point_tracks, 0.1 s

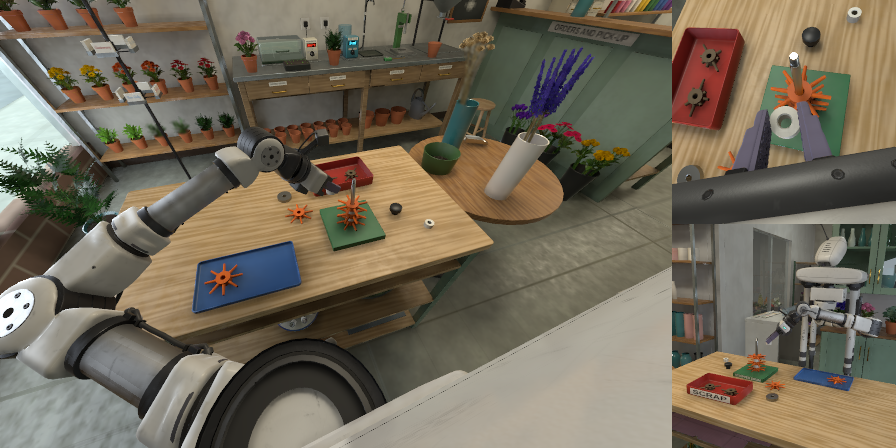R -13 -101 588, 54 14 83, 63 57 -52, 27. Base. Camera 559, 0 -66 -75
0: (299.2, 168.6, 0.488)
1: (324.7, 180.1, 0.600)
2: (335.8, 188.8, 0.575)
base: (0.000, 0.000, 0.000)

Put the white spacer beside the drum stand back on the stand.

0: (315.5, 152.6, 0.475)
1: (341.9, 169.6, 0.579)
2: (347.1, 173.1, 0.569)
